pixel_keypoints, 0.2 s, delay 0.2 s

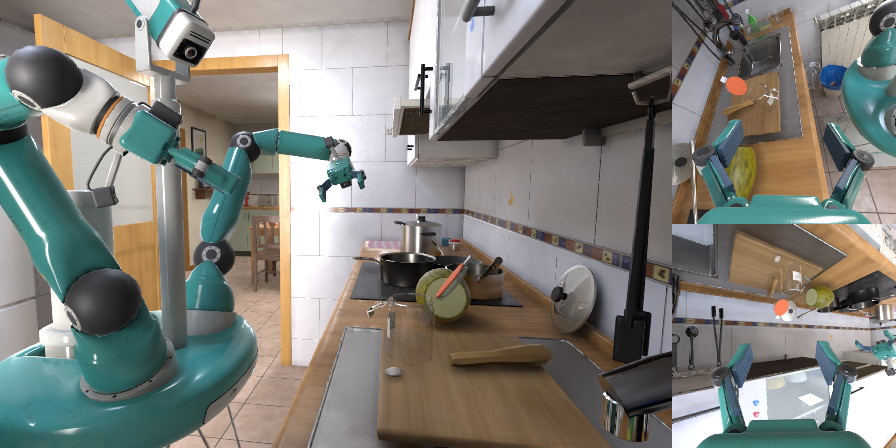R -154 -56 518, 79 48 39, -39 -10 91, 78. L 15 -82 960, 1 62 -79, -92 31 23, 96. Camera 1247, 0 -100 -10

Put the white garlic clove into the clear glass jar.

R355413530439476592416495504 L504417500
